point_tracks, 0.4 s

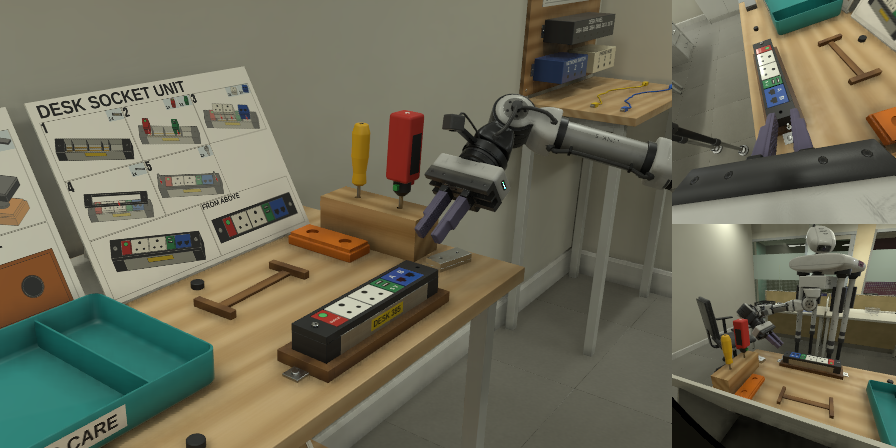R 135 9 1083, -59 74 -34, -71 -26 66, 19. Base. Camera 1281, 1 -94 -35
0: (474.9, 169.0, 1.124)
1: (441.4, 233.2, 1.070)
2: (419.7, 225.9, 1.096)
base: (0.000, 0.000, 0.000)

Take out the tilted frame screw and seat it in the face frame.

0: (473.3, 196.0, 1.138)
1: (440.2, 260.9, 1.085)
2: (418.9, 253.0, 1.111)
